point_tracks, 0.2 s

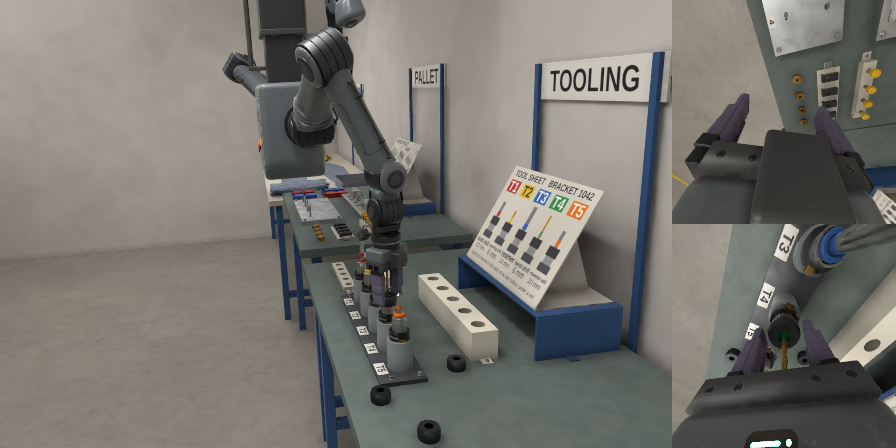R 122 168 1266, 5 97 25, 70 -21 68, 51. L -138 -222 2272, 5 97 25, 97 1 -25, 94. Base. Camera 1446, -5 -97 -25
0: (385.4, 245.7, 1.236)
1: (377.1, 299.1, 1.242)
2: (396.3, 289.9, 1.290)
10: (300.4, 142.0, 2.242)
11: (315.3, 170.3, 2.257)
12: (289.6, 170.7, 2.286)
base: (0.000, 0.000, 0.000)

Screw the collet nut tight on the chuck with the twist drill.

0: (385.4, 245.7, 1.236)
1: (382.9, 300.2, 1.234)
2: (390.6, 288.9, 1.298)
